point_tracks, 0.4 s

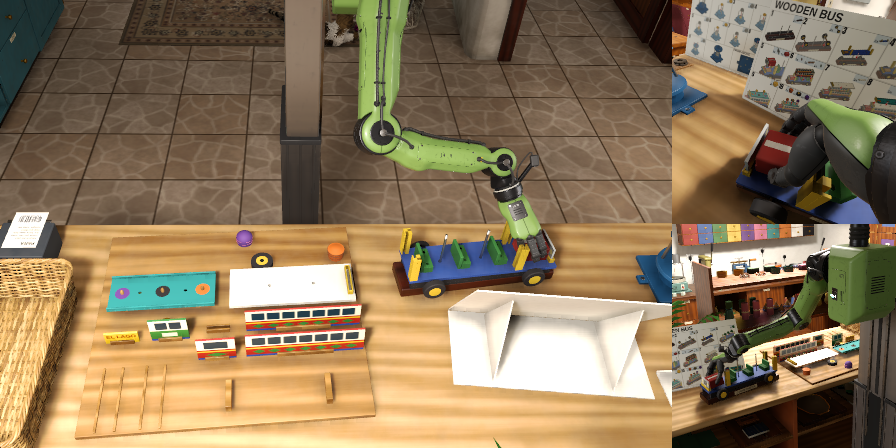R 463 47 1488, 35 60 72, 17 72 -68, 51, tips 16 14 124, 24 80 126, 6 80 125, -10 43 56. Base. Camera 1172, 4 -70 -72
0: (524.7, 211.8, 1.402)
1: (525.7, 232.1, 1.512)
2: (537.2, 254.3, 1.464)
3: (0.016, 0.014, 0.124)
4: (0.024, 0.080, 0.126)
5: (0.006, 0.080, 0.125)
6: (-0.010, 0.043, 0.056)
base: (0.000, 0.000, 0.000)

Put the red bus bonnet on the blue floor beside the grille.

0: (524.2, 211.9, 1.406)
1: (526.1, 234.2, 1.512)
2: (535.0, 251.7, 1.474)
3: (0.016, 0.032, 0.121)
4: (0.024, 0.072, 0.125)
5: (0.006, 0.071, 0.123)
6: (-0.010, 0.042, 0.057)
